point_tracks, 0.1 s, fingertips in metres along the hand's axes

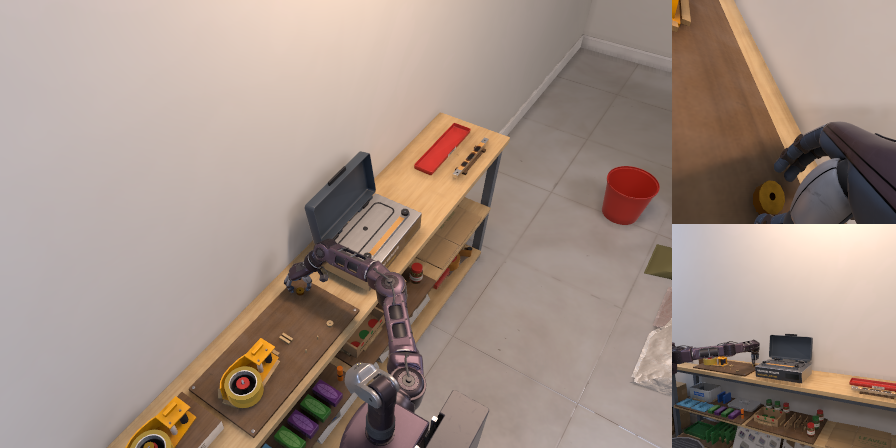R -122 216 1989, 4 70 71, -100 2 3, 38, tips 13 14 104, 20 64 105, 5 65 105, -9 34 55, -18 32 50. Base. Camera 2390, -3 -70 -72
0: (295.8, 264.3, 1.903)
1: (307.4, 287.4, 1.988)
2: (290.1, 287.7, 1.990)
3 thumb: (0.013, 0.014, 0.104)
4 index: (0.020, 0.064, 0.105)
5 middle: (0.005, 0.065, 0.105)
6 ring: (-0.009, 0.034, 0.055)
7 little: (-0.018, 0.032, 0.050)
base: (0.000, 0.000, 0.000)

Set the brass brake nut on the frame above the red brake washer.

0: (296.0, 266.2, 1.910)
1: (307.6, 289.1, 1.995)
2: (290.3, 289.4, 1.997)
4 index: (0.020, 0.065, 0.105)
